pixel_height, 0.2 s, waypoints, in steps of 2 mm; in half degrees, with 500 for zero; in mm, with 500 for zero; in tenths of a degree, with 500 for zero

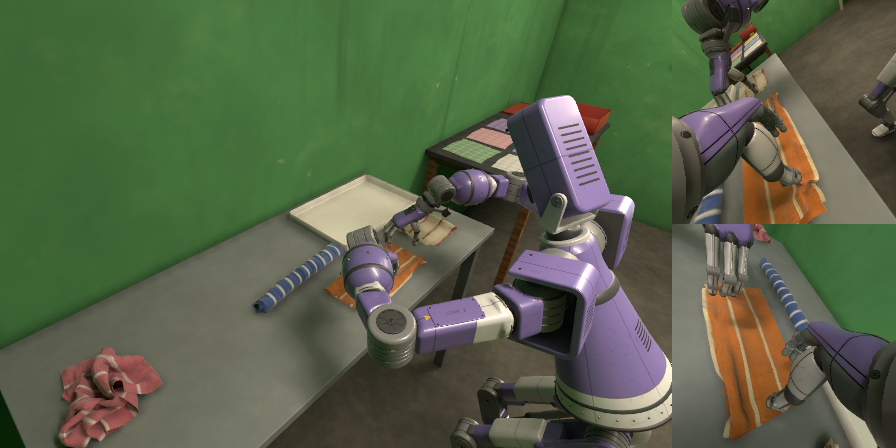R 258 789 1078, 0 100 -1, -100 0 -8, 69, tips 15 5 125, 21 89 125, 4 89 126, -13 90 122. L 176 785 875, 0 100 0, -65 0 -76, 66, tips 15 -7 124, 21 -87 125, 4 -87 125, -13 -88 122. Base. Camera 1702, 3 56 83, 100 -5 0

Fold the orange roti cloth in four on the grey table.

R395241458500483500503t500498500i500502500m500501500r500501500 L385279459500500500503t500501500i500498500m500498500r500499500 B500500500
